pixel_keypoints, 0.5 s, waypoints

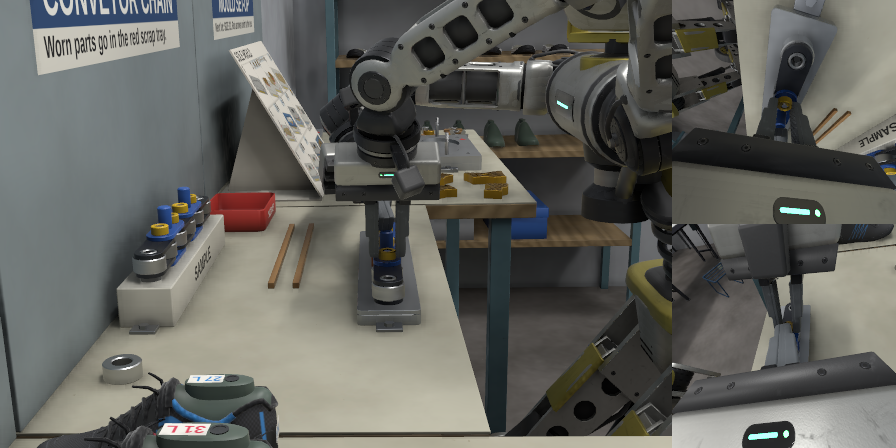R 56 -7 983, 19 67 -72, -98 6 -20, 0. L 58 23 956, 4 83 56, -100 1 5, 19. Base. Camera 326, -3 -97 -25

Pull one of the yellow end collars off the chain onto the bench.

R526415501556512506540515506 L549358492541498493559497494 B500500500
